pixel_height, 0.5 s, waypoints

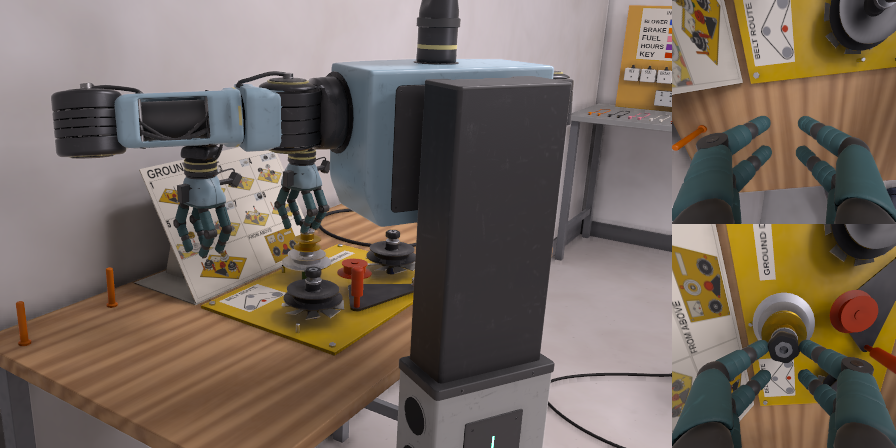R -65 463 1469, 0 100 0, 78 0 -62, 30, tips 19 -23 131, 19 24 131, -19 24 131, -19 -23 131. L -237 441 1251, 0 100 0, 74 0 -67, 28, tips 19 22 131, 19 -22 131, -19 -22 131, -19 21 131. Base. Camera 608, 1 30 95, 100 -2 0

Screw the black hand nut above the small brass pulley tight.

R302222144500474500479t500533483i500453470m500453471r500546471 L203244166500500500501t500500500i500500501m500500501r500500500 B500500500
